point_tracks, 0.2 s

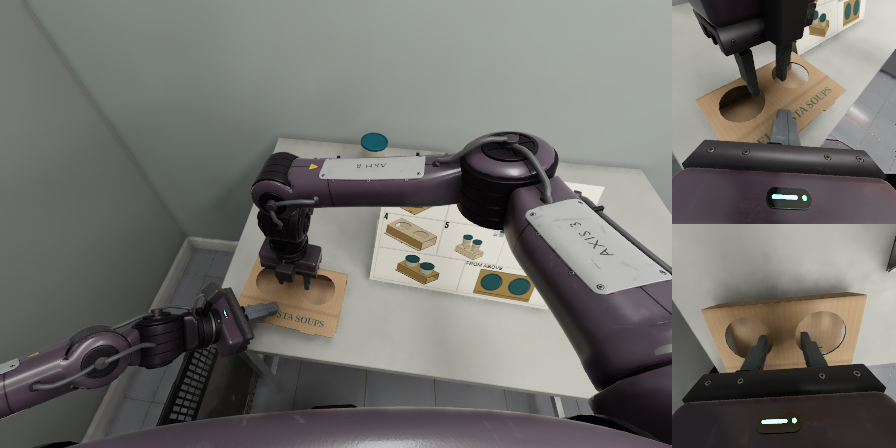R -89 123 660, -3 62 78, 97 19 -11, 47. L -132 174 621, 68 -2 73, 55 67 -50, 0. Base. Camera 1511, 0 -59 -80
0: (289.2, 248.8, 0.567)
1: (279.1, 276.4, 0.664)
2: (308.7, 283.0, 0.656)
10: (212.8, 323.4, 0.533)
11: (272.4, 312.2, 0.616)
12: (268.1, 304.2, 0.626)
base: (0.000, 0.000, 0.000)

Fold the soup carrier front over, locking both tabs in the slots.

0: (289.7, 257.0, 0.588)
1: (281.0, 282.5, 0.686)
2: (309.6, 288.8, 0.678)
10: (212.7, 323.5, 0.534)
11: (272.7, 313.1, 0.616)
12: (267.6, 303.7, 0.627)
